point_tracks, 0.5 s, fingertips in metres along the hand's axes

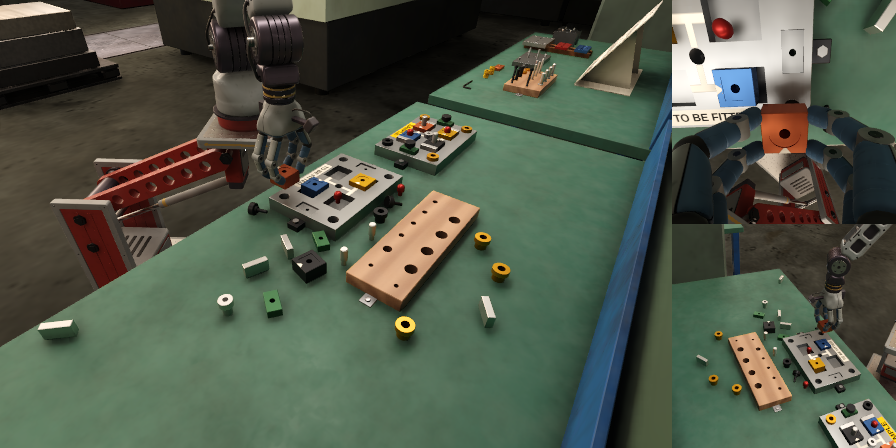R -107 -113 823, -2 79 62, -62 47 -63, 38, tips 19 -26 146, 18 28 146, -18 27 146, -18 -26 146. Base. Camera 503, 2 -79 -61
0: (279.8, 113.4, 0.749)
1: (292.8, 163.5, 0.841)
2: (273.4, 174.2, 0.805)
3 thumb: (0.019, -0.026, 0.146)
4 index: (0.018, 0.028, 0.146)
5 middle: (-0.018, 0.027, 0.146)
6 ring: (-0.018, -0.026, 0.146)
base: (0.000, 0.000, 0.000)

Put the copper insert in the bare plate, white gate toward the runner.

0: (309.1, 105.2, 0.781)
1: (307.6, 154.5, 0.871)
2: (312.9, 163.7, 0.840)
3 thumb: (0.019, -0.002, 0.137)
4 index: (0.018, -0.007, 0.131)
5 middle: (-0.018, -0.007, 0.132)
6 ring: (-0.018, 0.006, 0.132)
